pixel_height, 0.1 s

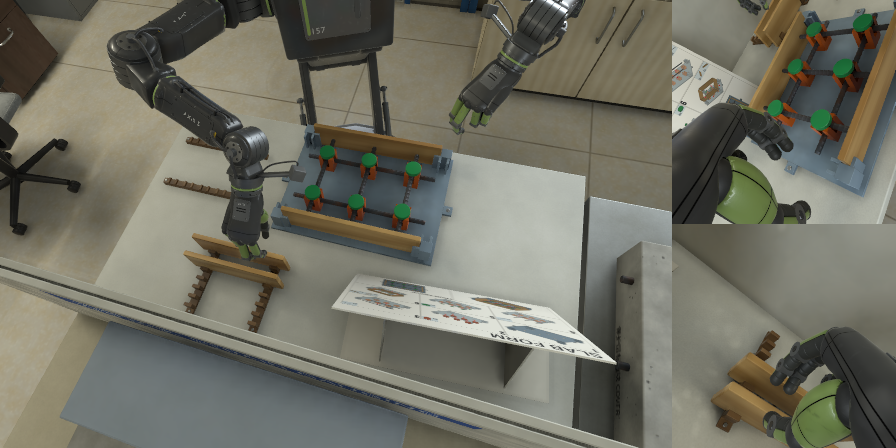R -231 786 351, 1 100 1, -27 1 -96, 24, tips 14 27 124, 24 66 125, 6 66 125, -10 40 66, -21 40 59. L 224 724 597, 0 100 -1, 82 0 57, 49, tips 15 -15 124, 24 -79 125, 6 -78 125, -10 -40 66, -22 -40 60. Base. Camera 916, -8 89 44, 100 9 0

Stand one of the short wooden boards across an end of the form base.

R238251126499501500500t500500500i500499500m500501500r500500500l500500500 L469118192500500500501t500500500m500500500r500500500l500500500 B500500500
